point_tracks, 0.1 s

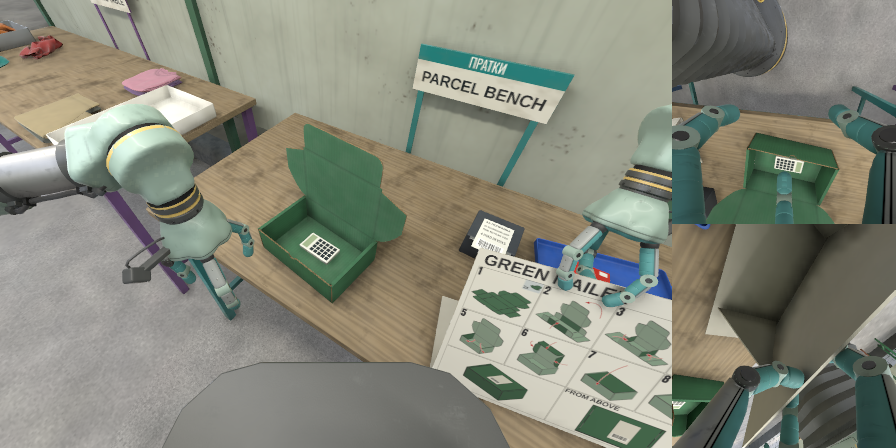R 392 91 472, -28 89 36, -32 27 -91, 47, tips 0 13 131, 30 27 147, -30 27 148. L -187 85 491, 9 70 71, -100 6 7, 100, tips 0 58 147, 50 -29 147, -50 -28 147. Base. Head 0 48. Camera 661, 0 -67 -75
0: (628.7, 212.1, 0.429)
1: (572.2, 271.4, 0.502)
2: (590.6, 289.9, 0.441)
3: (0.000, 0.013, 0.131)
4: (0.030, 0.027, 0.147)
5: (-0.030, 0.027, 0.148)
10: (190.7, 223.8, 0.405)
11: (187.7, 275.9, 0.495)
12: (257.9, 272.3, 0.486)
13: (0.000, 0.058, 0.147)
14: (0.050, -0.029, 0.147)
15: (-0.050, -0.028, 0.147)
base: (0.000, 0.000, 0.000)
head: (0.000, 0.838)

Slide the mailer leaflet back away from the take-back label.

0: (664.5, 225.1, 0.413)
1: (600.5, 285.2, 0.481)
2: (615.0, 300.3, 0.434)
3: (0.000, 0.024, 0.119)
4: (0.027, 0.013, 0.146)
5: (-0.028, 0.015, 0.147)
10: (190.6, 223.8, 0.405)
11: (187.8, 275.9, 0.495)
12: (257.7, 272.2, 0.486)
13: (0.000, 0.059, 0.147)
15: (-0.050, -0.029, 0.147)
